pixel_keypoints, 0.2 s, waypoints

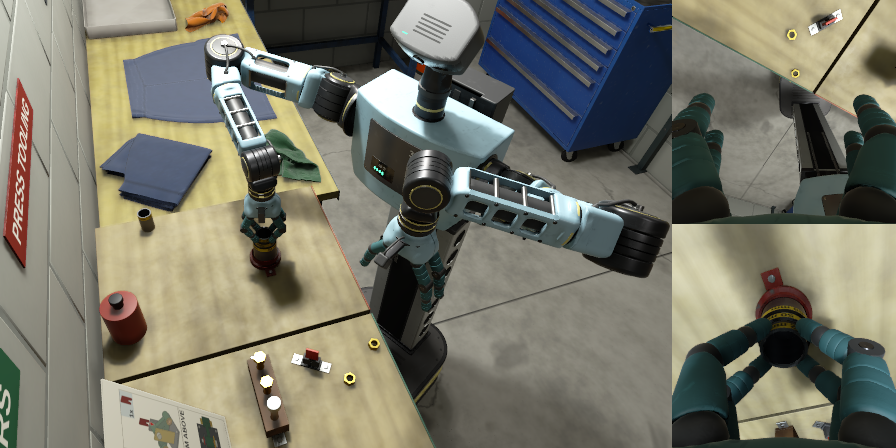R -174 21 1218, -7 67 74, 100 1 8, 19, tips 19 -17 130, 19 17 130, -19 19 130, -19 -19 130. L 113 89 861, -7 67 74, -74 -53 41, 112, tips 19 66 131, 19 -66 131, -19 -66 131, -19 66 131. Base. Camera 1878, 7 -67 -74

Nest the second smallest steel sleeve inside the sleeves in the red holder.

R426459499423511500433511499t501503499i500496499m500495498r500505498 L577506500 B500500500
